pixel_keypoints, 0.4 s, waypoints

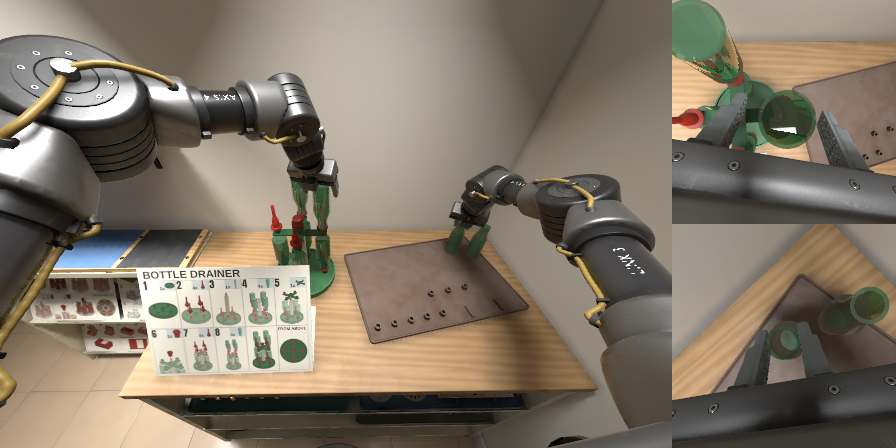R 477 3 871, 24 38 89, 87 32 -37, 30. L -43 -93 638, 12 35 93, 97 16 -19, 76. Base. Head -9 40. Camera 711, 0 -76 -65

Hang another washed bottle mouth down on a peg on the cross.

R633478498621498492627500505 L474409496499450498469444496 B500500500
